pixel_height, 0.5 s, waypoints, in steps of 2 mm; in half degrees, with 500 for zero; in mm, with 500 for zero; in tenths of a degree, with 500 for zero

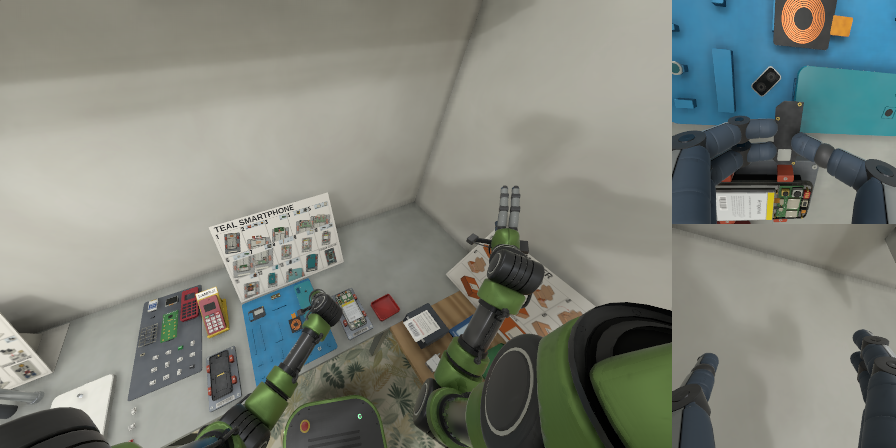R 470 433 456, 34 -19 92, -33 -94 -8, 126, tips 0 -75 146, 12 74 147, -12 74 147. L -65 905 352, -4 100 6, -41 -7 91, 12, tips 0 15 129, 12 -14 130, -12 -13 130. Base. Camera 1707, 0 73 68, 100 0 0

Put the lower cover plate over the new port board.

R503209637500500500500t500500500i500500500m500500500 L353320401500501500497t500498499i500501499m500501499 B500500500
